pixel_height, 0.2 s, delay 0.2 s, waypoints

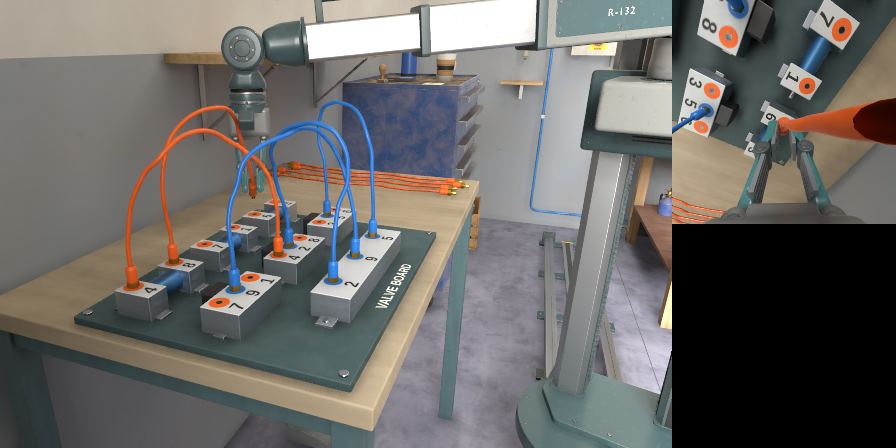R -150 241 883, 1 100 -6, -99 0 -17, 12. Base. Camera 355, 0 34 94, 100 0 0

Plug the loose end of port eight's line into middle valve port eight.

R270183127468482491488 B500500500
